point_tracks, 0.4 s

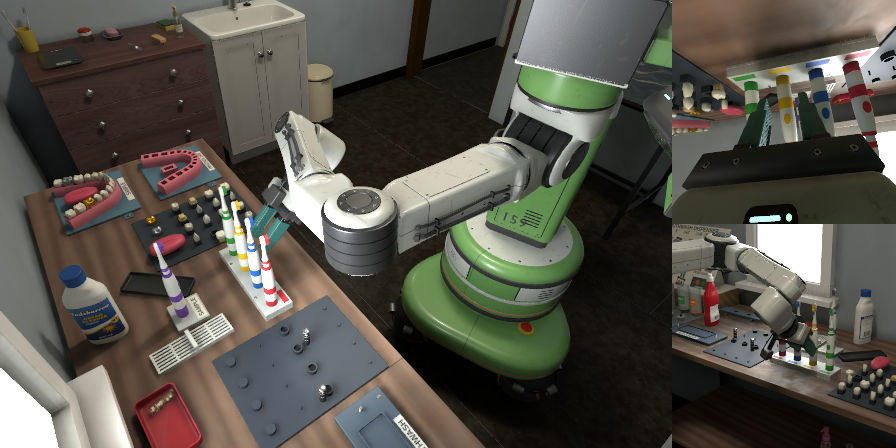R -157 29 884, -58 80 17, 59 55 -59, 37. Camera 711, 1 -73 -68
0: (292.1, 190.4, 0.864)
1: (253.6, 229.3, 0.901)
2: (266.8, 245.0, 0.868)

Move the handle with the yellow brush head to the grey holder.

0: (282.0, 195.2, 0.853)
1: (243.4, 234.4, 0.891)
2: (256.4, 250.4, 0.857)
